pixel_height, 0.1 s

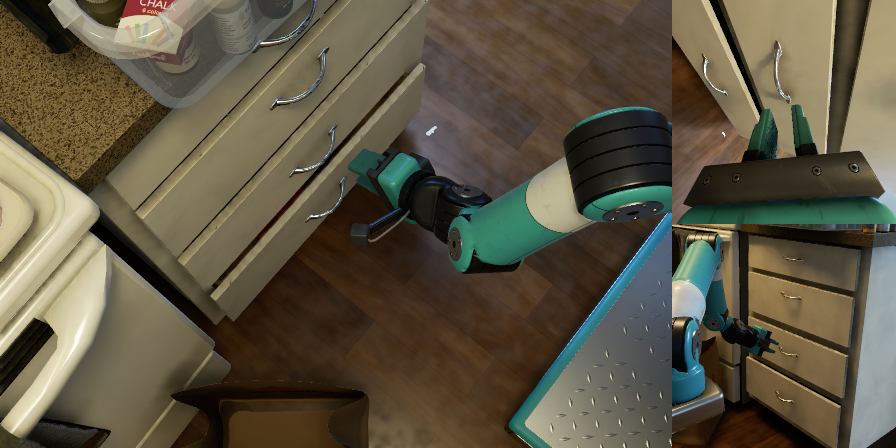R 2 1053 427, -66 50 57, -38 -87 33, 21. Camera 1171, -4 95 31, 100 4 0

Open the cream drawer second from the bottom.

R362168114500500500500
